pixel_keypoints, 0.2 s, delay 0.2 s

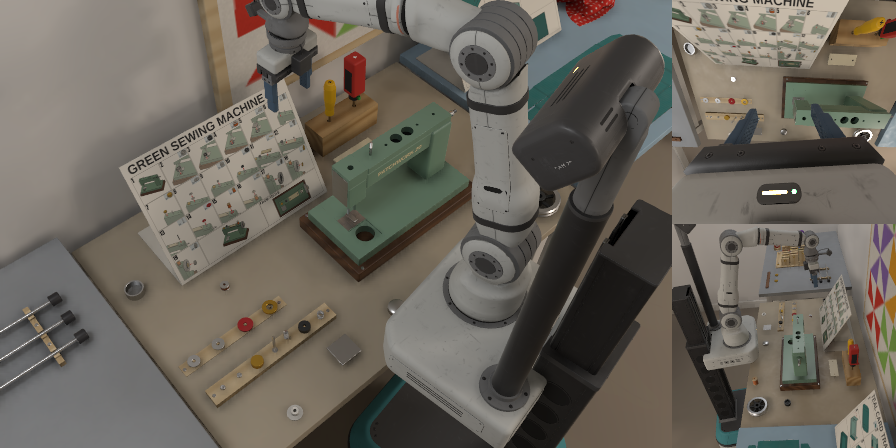R -89 -249 1307, -2 58 81, 66 -60 45, 77. Base. Camera 2079, 0 -61 -79

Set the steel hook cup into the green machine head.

R401291506391375511420344503 B501500500
